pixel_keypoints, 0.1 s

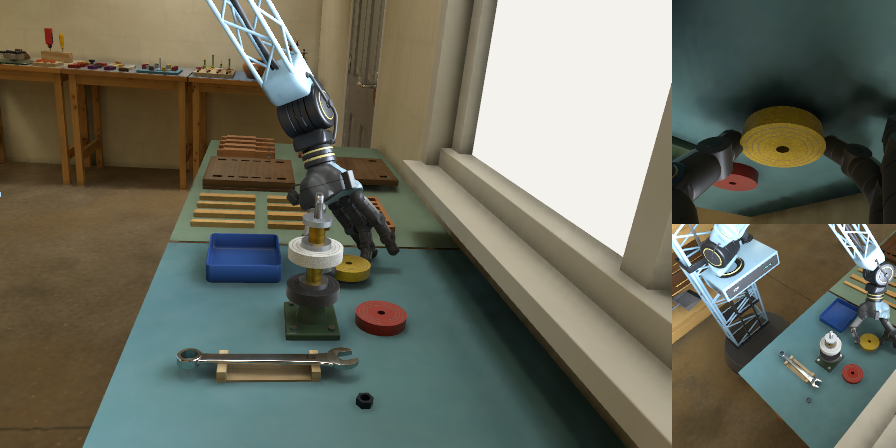R 20 65 1011, 27 96 1, 68 -19 70, 72, tips 0 -50 176, 30 103 174, 0 46 178, -30 95 176. Camera 441, 8 -94 -34

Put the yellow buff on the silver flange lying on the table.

R493462502496564508523549497t500507500i500508495m500489499r500504498
